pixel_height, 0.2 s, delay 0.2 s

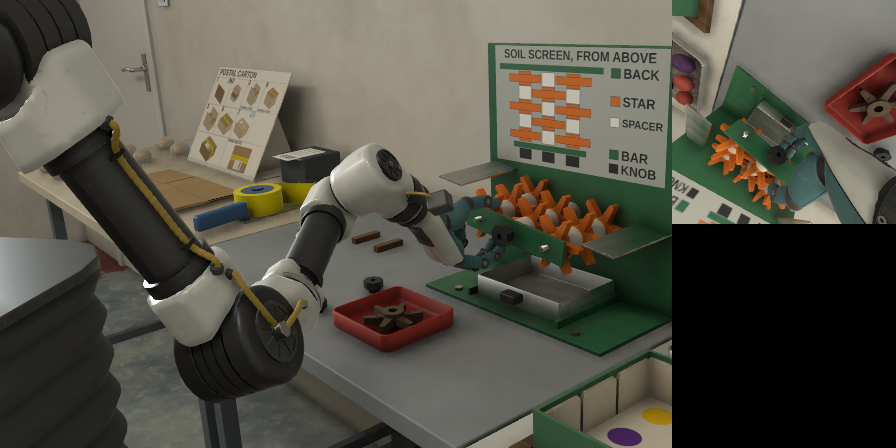R 191 340 1028, 82 1 57, 0 100 -1, 47, tips 15 17 124, 24 82 125, 6 77 125, -10 41 63, -21 39 58. Base. Camera 480, -2 30 95, 100 8 0

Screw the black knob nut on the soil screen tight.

R486204167500500500496t499500500i499493500m500501500r500500502l500500502 B500500500
